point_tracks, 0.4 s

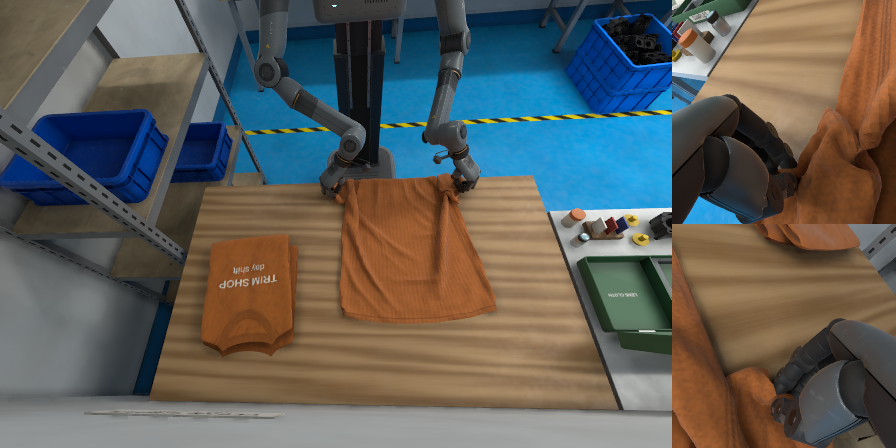R 0 -119 1140, 15 43 89, -86 50 -10, 0, tips 17 45 120, 24 58 124, 6 56 123, -13 54 121. L 447 -137 1110, 0 44 90, -81 -53 26, 0, tips 17 -46 120, 25 -58 124, 6 -56 123, -13 -55 121. Base. Camera 957, -8 -48 -87
0: (329.8, 172.9, 1.033)
1: (337.3, 190.1, 1.141)
2: (332.7, 192.7, 1.139)
3: (0.017, 0.045, 0.120)
4: (0.024, 0.058, 0.124)
5: (0.006, 0.056, 0.123)
6: (-0.013, 0.054, 0.121)
10: (470.6, 165.5, 1.002)
11: (454.9, 184.1, 1.112)
12: (459.9, 186.8, 1.107)
13: (0.017, -0.046, 0.120)
14: (0.025, -0.058, 0.124)
15: (0.006, -0.056, 0.123)
16: (-0.013, -0.055, 0.121)
base: (0.000, 0.000, 0.000)

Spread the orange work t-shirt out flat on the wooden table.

0: (330.4, 173.3, 1.036)
1: (338.2, 190.1, 1.144)
2: (333.6, 192.8, 1.142)
3: (0.022, 0.073, 0.103)
4: (0.022, 0.035, 0.114)
5: (0.006, 0.046, 0.119)
6: (-0.013, 0.052, 0.121)
10: (469.6, 165.6, 1.006)
11: (454.0, 183.9, 1.116)
12: (459.0, 186.7, 1.111)
13: (0.022, -0.073, 0.104)
14: (0.023, -0.036, 0.114)
15: (0.006, -0.046, 0.119)
16: (-0.013, -0.053, 0.121)
